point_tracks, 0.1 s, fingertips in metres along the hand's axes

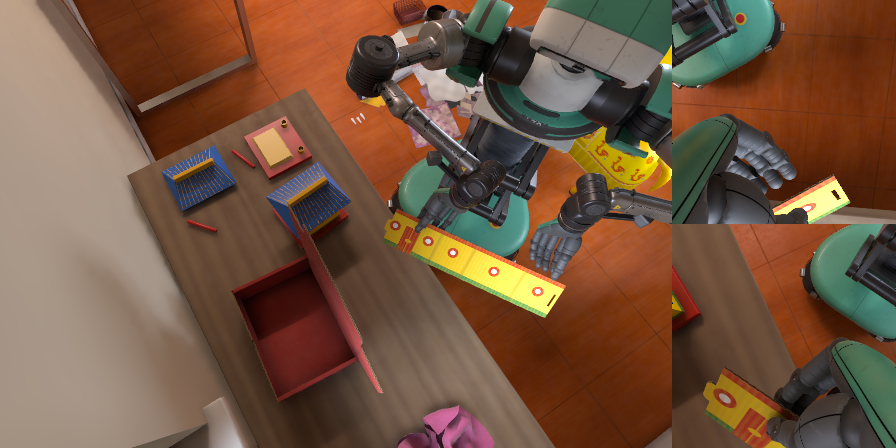R 194 5 1000, -51 72 46, 21 -41 88, 0, tips 15 41 124, 20 53 126, 5 51 125, -12 49 122, -27 48 110. L 476 101 944, -17 93 33, -26 29 -92, 25, tips 15 -27 124, 21 -68 125, 4 -68 125, -12 -68 122, -28 -70 109. Base. Camera 1135, 0 -34 -94
0: (451.7, 185.6, 0.945)
1: (418.4, 226.8, 0.991)
2: (418.8, 223.2, 1.009)
3 thumb: (0.015, 0.041, 0.124)
4 index: (0.020, 0.053, 0.126)
5 middle: (0.005, 0.051, 0.125)
6 ring: (-0.012, 0.049, 0.122)
7 little: (-0.027, 0.048, 0.110)
10: (571.8, 218.3, 0.904)
11: (554.7, 273.3, 0.923)
12: (550.4, 265.4, 0.965)
13 thumb: (0.015, -0.027, 0.124)
14 index: (0.021, -0.068, 0.125)
15 middle: (0.004, -0.068, 0.125)
16 ring: (-0.012, -0.068, 0.122)
17 little: (-0.028, -0.070, 0.109)
base: (0.000, 0.000, 0.000)

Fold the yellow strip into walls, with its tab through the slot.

0: (451.6, 185.6, 0.945)
1: (418.4, 226.8, 0.991)
2: (418.8, 223.2, 1.009)
3 thumb: (0.014, 0.060, 0.116)
4 index: (0.020, 0.040, 0.120)
5 middle: (0.004, 0.046, 0.123)
6 ring: (-0.012, 0.046, 0.121)
10: (568.4, 227.0, 0.912)
11: (551.3, 280.9, 0.933)
12: (547.5, 273.5, 0.971)
13 thumb: (0.015, -0.030, 0.124)
14 index: (0.021, -0.064, 0.125)
15 middle: (0.004, -0.064, 0.125)
16 ring: (-0.012, -0.063, 0.122)
17 little: (-0.028, -0.066, 0.109)
